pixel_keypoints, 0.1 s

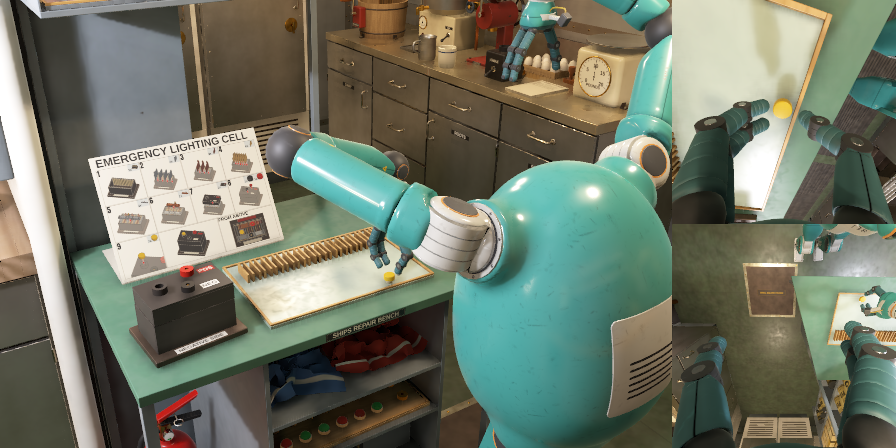R 439 -346 1546, 1 90 44, -84 25 -49, 126, tips 0 -75 146, 12 74 147, -12 74 147. L 124 91 1579, 2 90 44, 65 32 -69, 32, tips 0 25 145, 12 -24 147, -12 -24 146. Base. Camera 843, -1 -89 -45

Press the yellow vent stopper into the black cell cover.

R701184500 L554487500562565498544551501t500500499i500499500m500500500 B500500500
